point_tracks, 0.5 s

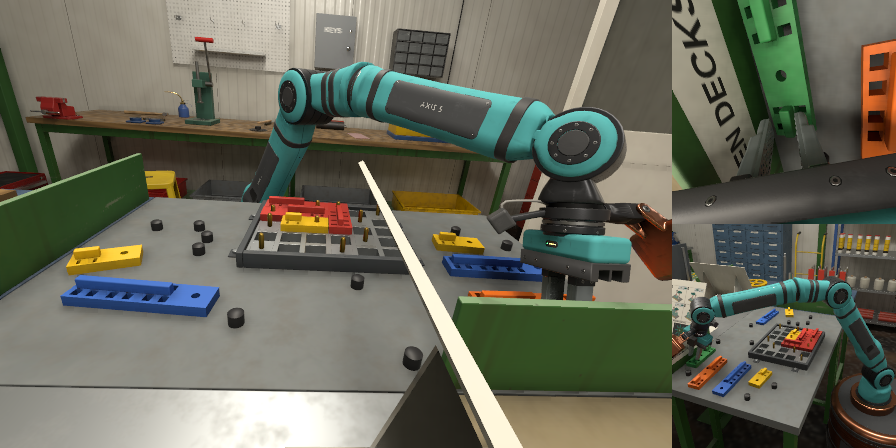R 284 132 395, -5 100 6, -10 -6 99, 24. Camera 303, 7 -92 -39
0: (569.7, 232.8, 0.388)
1: (576.1, 335.2, 0.373)
2: (547.4, 321.2, 0.417)

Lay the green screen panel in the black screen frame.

0: (565.9, 240.3, 0.393)
1: (572.0, 341.7, 0.378)
2: (544.1, 327.2, 0.422)
